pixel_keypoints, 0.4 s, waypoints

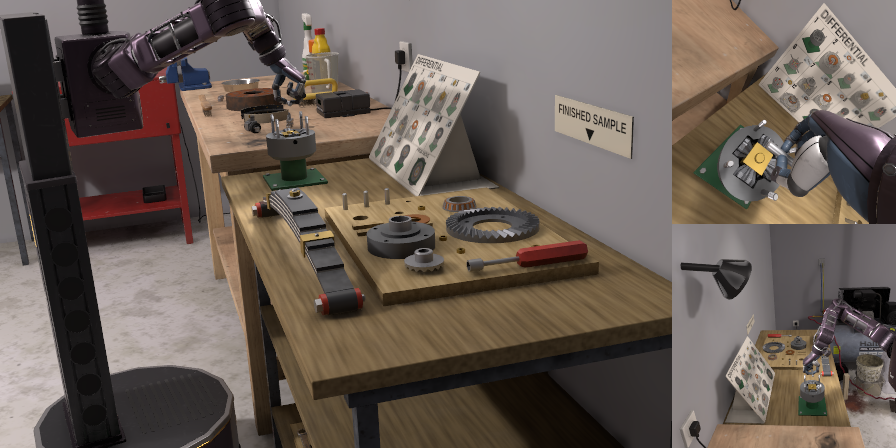R -116 -285 1975, -14 95 27, 96 6 27, 0, tips 15 30 90, 15 47 91, 5 37 53, -8 36 47, -18 35 43. Base. Camera 514, -7 -95 -31

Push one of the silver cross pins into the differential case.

R450251550441322547449323546t501506497i501494497m500500500r500500500l500500500 B500500500
